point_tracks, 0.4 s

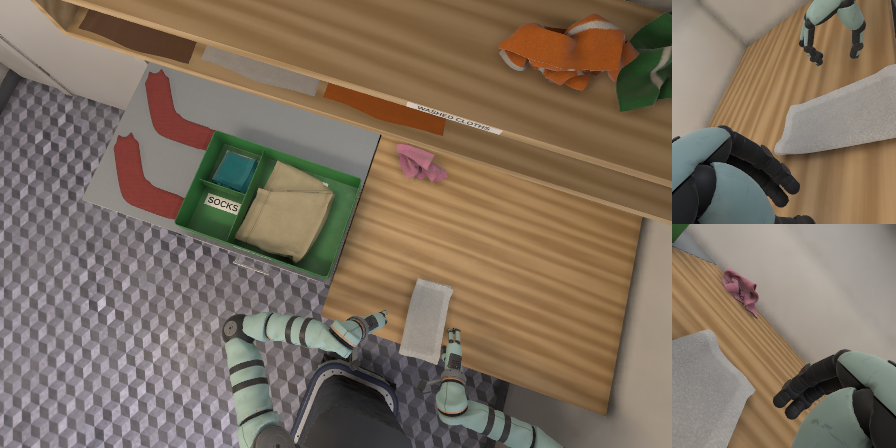R 332 346 1162, 10 -16 98, 27 -95 -18, 41, tips 13 13 104, 18 66 105, 3 67 105. L 106 281 1116, 0 20 98, -90 43 -9, 18, tips 13 -24 104, 17 -55 105, 3 -55 105. Base. Camera 2073, 0 -21 -98
0: (454.4, 359.4, 1.044)
1: (443.3, 348.3, 1.167)
2: (449.8, 330.0, 1.156)
3: (0.013, 0.013, 0.104)
4: (0.018, 0.066, 0.105)
5: (0.003, 0.067, 0.105)
10: (376.3, 323.1, 0.999)
11: (366.0, 324.0, 1.115)
12: (377.9, 318.0, 1.118)
13: (0.013, -0.024, 0.104)
14: (0.017, -0.055, 0.105)
15: (0.003, -0.055, 0.105)
base: (0.000, 0.000, 0.000)

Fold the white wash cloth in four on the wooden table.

0: (433.3, 378.3, 1.067)
1: (426.5, 359.6, 1.190)
2: (433.4, 343.2, 1.170)
3: (0.013, 0.012, 0.104)
10: (376.4, 323.0, 0.999)
11: (366.2, 323.9, 1.115)
12: (378.0, 317.9, 1.118)
15: (0.004, -0.055, 0.105)
